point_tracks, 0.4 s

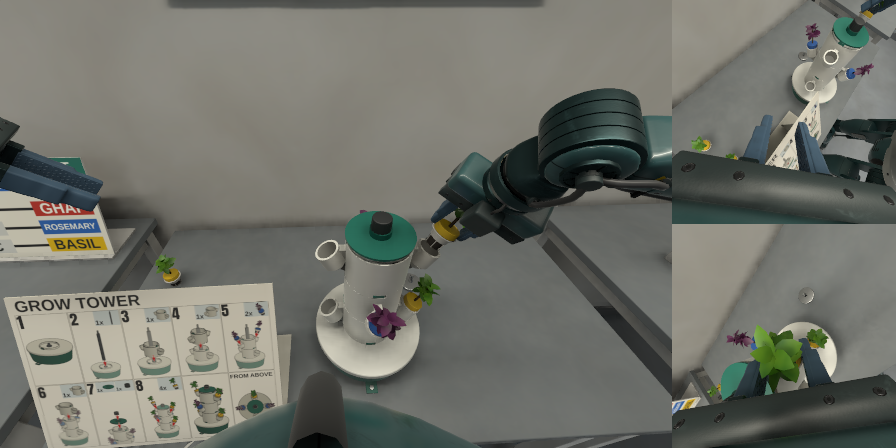R 181 0 411, -12 32 94, 80 60 -11, 37. L -307 -39 323, 58 35 74, 50 56 -66, 30. Base. Camera 626, 0 -75 -66
0: (506.7, 188.9, 0.298)
1: (435.4, 212.4, 0.414)
2: (466.3, 234.2, 0.408)
10: (-87.0, 132.5, 0.235)
11: (82.4, 201.3, 0.307)
12: (87.6, 181.8, 0.340)
base: (0.000, 0.000, 0.000)

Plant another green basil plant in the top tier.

0: (495.1, 201.2, 0.311)
1: (438.1, 227.4, 0.424)
2: (448.5, 234.9, 0.422)
10: (-86.7, 132.6, 0.235)
11: (82.5, 201.3, 0.307)
12: (87.7, 181.8, 0.340)
